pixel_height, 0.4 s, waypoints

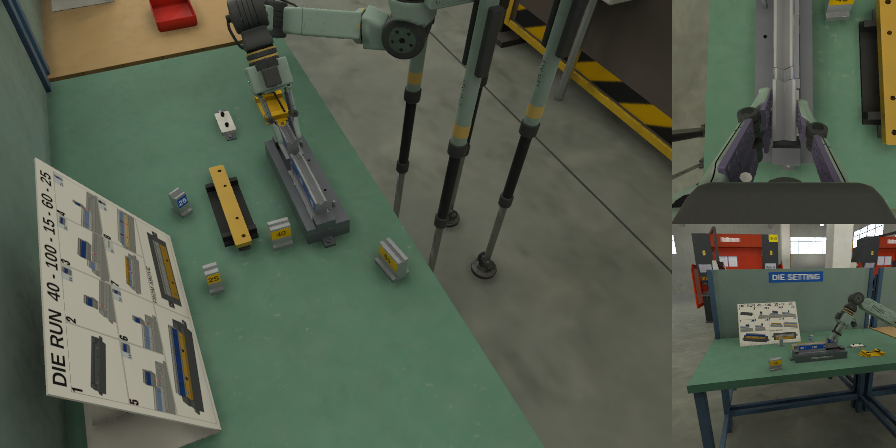R -106 717 894, 28 84 -47, -93 10 -36, 24. Base. Camera 824, 0 75 66, 100 0 0

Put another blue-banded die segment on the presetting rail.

R287135101499500499489 B500500500
